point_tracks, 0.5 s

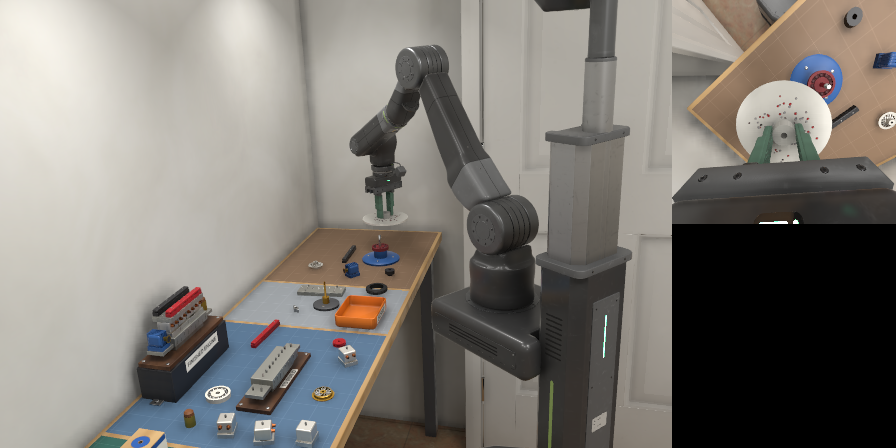R 151 -34 1919, 7 95 30, -78 24 -57, 31. Camera 688, -7 -95 -31
0: (382.1, 173.9, 1.883)
1: (390.1, 209.9, 1.933)
2: (378.0, 213.7, 1.904)

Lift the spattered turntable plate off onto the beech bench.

0: (386.8, 189.6, 1.951)
1: (393.3, 224.3, 1.999)
2: (383.9, 227.5, 1.976)
